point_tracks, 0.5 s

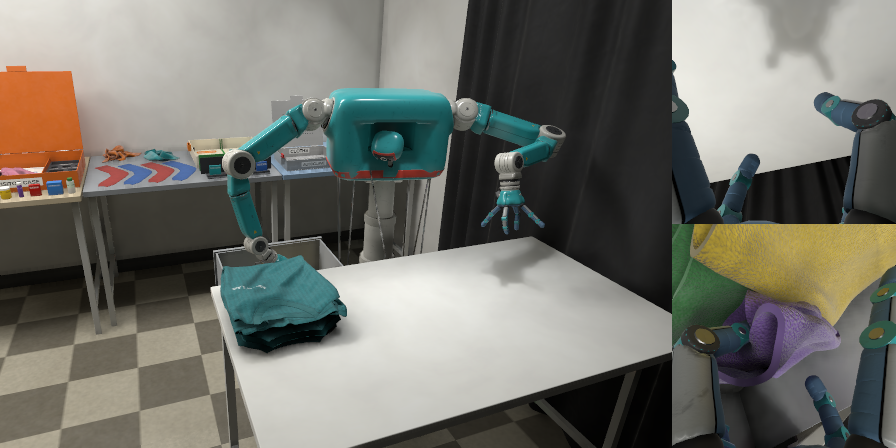R -161 211 1848, 56 65 51, 75 -67 3, 60, tips 0 -37 123, 90 0 114, 0 37 123, -93 0 111. L 575 14 1618, 8 99 11, 64 -13 76, 69, tips 0 41 123, 96 0 108, 0 -41 123, -97 0 108. Base. Camera 1615, 3 -92 -39
0: (271.7, 259.9, 1.786)
1: (283.8, 286.7, 1.847)
2: (299.8, 272.4, 1.849)
3: (0.000, -0.037, 0.123)
4: (0.090, 0.000, 0.114)
5: (0.000, 0.037, 0.123)
6: (-0.093, 0.000, 0.111)
10: (509.3, 190.8, 1.605)
11: (515.7, 225.5, 1.651)
12: (505.6, 229.3, 1.584)
13: (0.000, 0.041, 0.123)
14: (0.096, 0.000, 0.108)
15: (0.000, -0.041, 0.123)
16: (-0.097, 0.000, 0.108)
base: (0.000, 0.000, 0.000)

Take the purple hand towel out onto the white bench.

0: (270.4, 260.9, 1.785)
1: (283.9, 286.6, 1.846)
2: (297.9, 273.8, 1.848)
3: (0.000, -0.031, 0.123)
4: (0.096, 0.000, 0.109)
5: (0.000, 0.032, 0.123)
6: (-0.096, 0.000, 0.108)
10: (509.3, 190.7, 1.605)
11: (515.7, 225.5, 1.652)
12: (505.6, 229.3, 1.584)
16: (-0.096, 0.000, 0.108)
